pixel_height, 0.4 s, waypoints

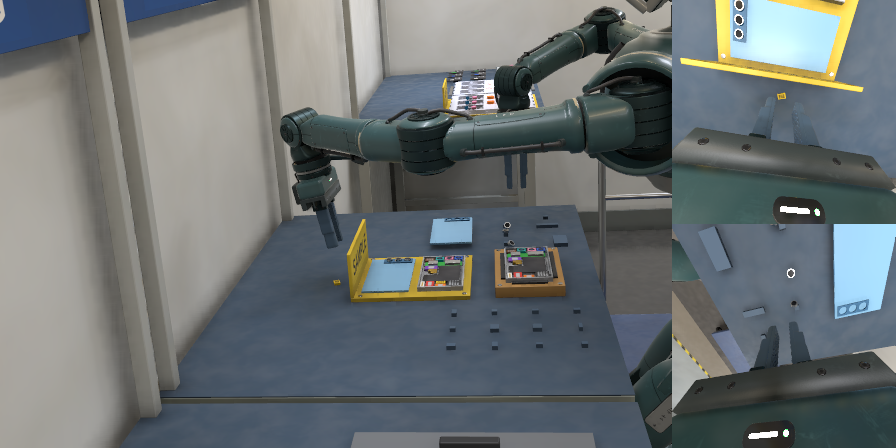R 330 495 1858, 0 100 0, -99 0 16, 16. L -48 503 1602, 19 98 -4, -23 0 -97, 25. Base. Camera 592, -2 29 96, 100 9 0

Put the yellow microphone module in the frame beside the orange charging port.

R515181097 L337275016500459498500 B500500500
